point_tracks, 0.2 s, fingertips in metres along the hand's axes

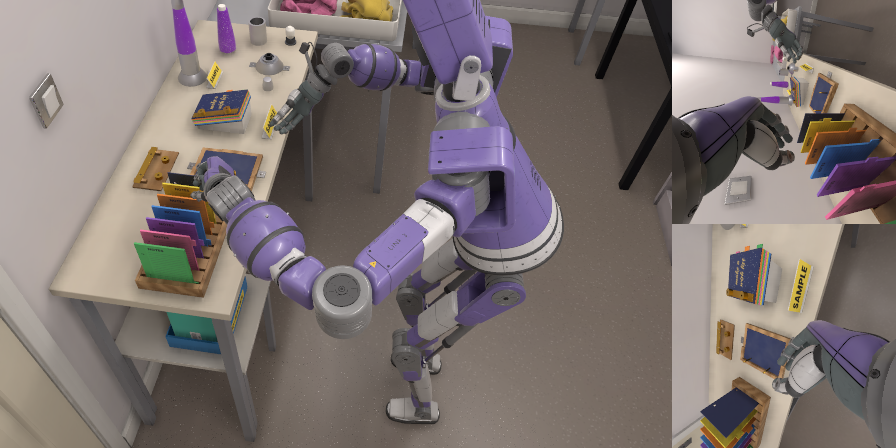R -157 -269 1548, -66 70 -26, -19 18 96, 22, tips 15 28 124, 21 65 126, 4 65 125, -12 66 122. L -293 -74 1263, -72 23 66, -25 80 -55, 12, tips 15 -34 124, 24 -61 126, 6 -61 126, -10 -40 66. Base. Camera 2012, 2 -64 -77
0: (306.1, 90.9, 1.580)
1: (275.9, 117.4, 1.528)
2: (274.4, 123.1, 1.568)
3 thumb: (0.015, 0.028, 0.124)
4 index: (0.021, 0.065, 0.126)
5 middle: (0.004, 0.065, 0.125)
6 ring: (-0.012, 0.066, 0.122)
10: (231.8, 172.6, 1.184)
11: (194.9, 194.3, 1.254)
12: (200.7, 182.7, 1.271)
13 thumb: (0.015, -0.034, 0.124)
14 index: (0.024, -0.061, 0.126)
15 middle: (0.006, -0.061, 0.126)
16 ring: (-0.010, -0.040, 0.066)
base: (0.000, 0.000, 0.000)

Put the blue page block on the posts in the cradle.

0: (306.1, 90.9, 1.580)
1: (275.9, 117.5, 1.528)
2: (274.4, 123.1, 1.568)
3 thumb: (0.015, 0.029, 0.124)
4 index: (0.021, 0.066, 0.126)
5 middle: (0.004, 0.064, 0.125)
10: (233.3, 180.3, 1.202)
11: (196.9, 201.4, 1.272)
12: (202.6, 189.8, 1.290)
13 thumb: (0.015, -0.033, 0.124)
15 middle: (0.006, -0.061, 0.125)
16 ring: (-0.010, -0.041, 0.066)
